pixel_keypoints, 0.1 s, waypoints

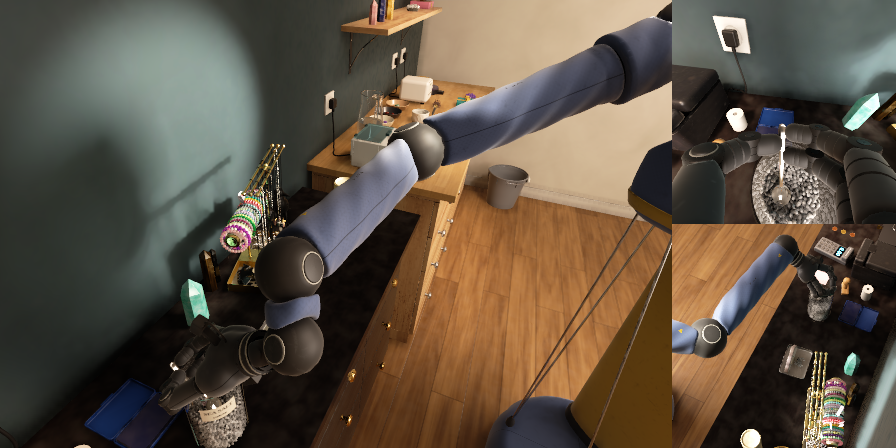R -257 242 641, -77 34 54, 33 -52 79, 1, tips 0 -14 159, 15 10 160, -15 9 160. Camera 1540, 3 -83 -56

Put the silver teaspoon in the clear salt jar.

R389701500338729493351706507t500494500i500507500m500508500
